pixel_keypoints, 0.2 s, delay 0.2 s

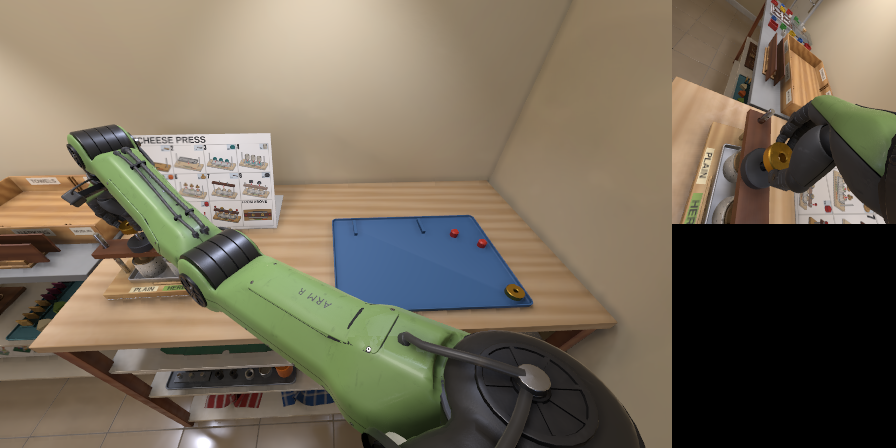R -464 -1 566, 4 67 74, -94 -22 25, 34, tips 16 22 124, 24 71 125, 6 72 125, -11 43 56. Base. Head -38 41. Camera 1431, 0 -75 -66

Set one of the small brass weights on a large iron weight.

R255436509301503509289497503t502521495i499489497m500489496r500500500 B500500500 E501500
